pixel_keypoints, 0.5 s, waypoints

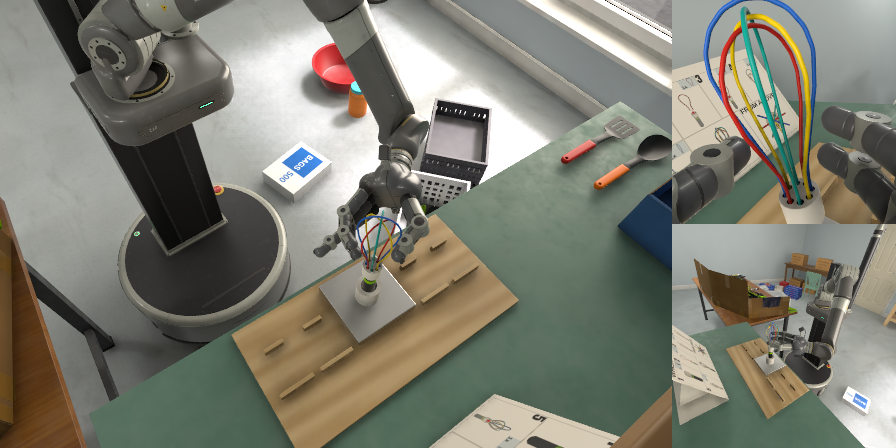R 71 42 757, -24 82 -52, -93 -4 36, 51, tips 0 -38 176, 30 36 178, 0 36 178, -30 117 164. Base. Camera 841, 2 -56 -83

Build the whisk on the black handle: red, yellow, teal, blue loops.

R556432505565515505523511507t500499500i500500500m500500500r500507494
